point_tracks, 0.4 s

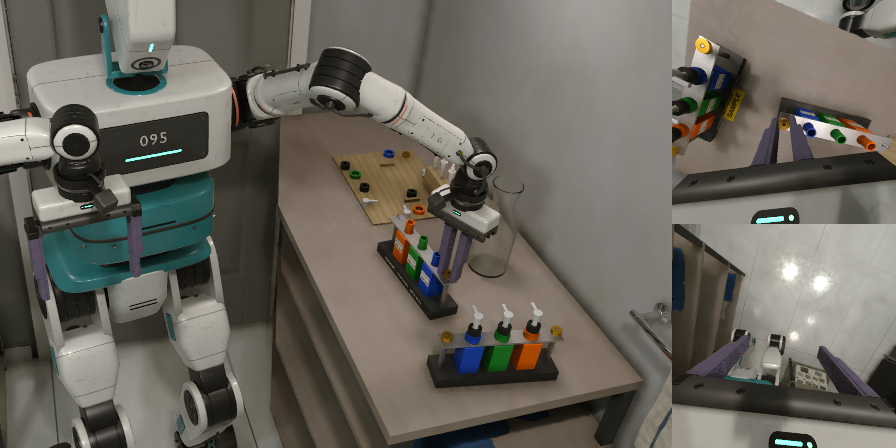R -378 84 1242, -10 80 59, -87 22 -45, 128. L 223 93 1580, -10 80 59, -73 -46 51, 19. Base. Camera 1088, 10 -81 -58
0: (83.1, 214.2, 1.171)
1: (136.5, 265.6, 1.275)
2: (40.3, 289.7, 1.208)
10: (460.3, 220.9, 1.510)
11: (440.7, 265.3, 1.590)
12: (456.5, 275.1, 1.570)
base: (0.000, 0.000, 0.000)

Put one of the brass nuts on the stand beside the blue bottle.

0: (83.3, 214.1, 1.171)
1: (136.7, 265.6, 1.275)
2: (40.4, 289.6, 1.208)
10: (460.3, 220.9, 1.509)
11: (438.0, 263.4, 1.594)
12: (459.6, 277.0, 1.566)
